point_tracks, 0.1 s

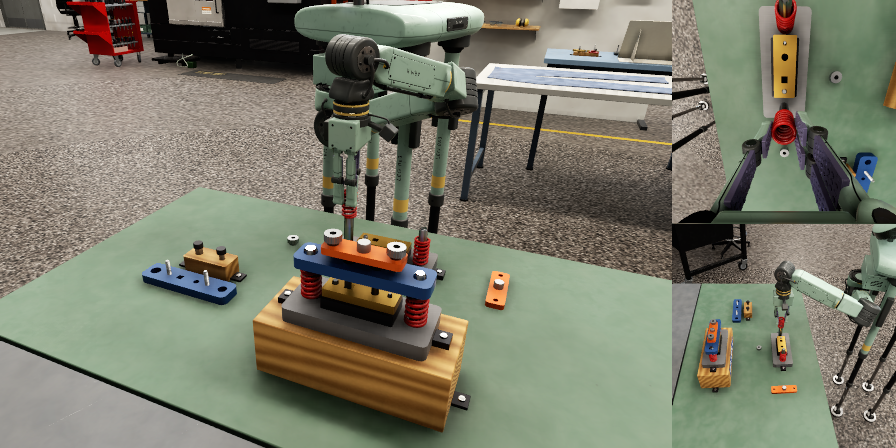R 25 -60 915, -1 89 46, -39 42 -82, 28. Base. Camera 505, 1 -89 -46
0: (349.6, 129.6, 0.860)
1: (352.7, 186.7, 0.935)
2: (343.4, 196.0, 0.895)
base: (0.000, 0.000, 0.000)

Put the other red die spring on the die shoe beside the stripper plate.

0: (349.3, 141.0, 0.870)
1: (351.7, 197.4, 0.941)
2: (344.0, 205.3, 0.908)
